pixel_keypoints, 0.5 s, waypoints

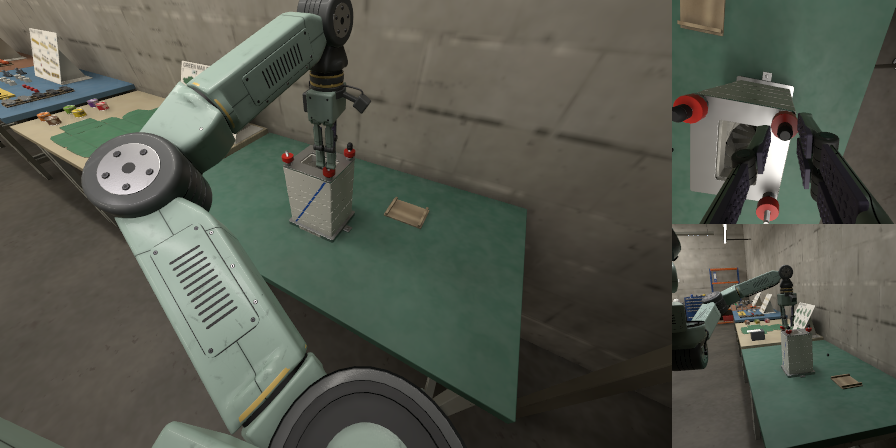R -17 -158 565, 0 70 71, -34 67 -66, 26. Base. Camera 571, 0 -70 -71

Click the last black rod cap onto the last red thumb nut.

R491303473495381478488395477 B500500500
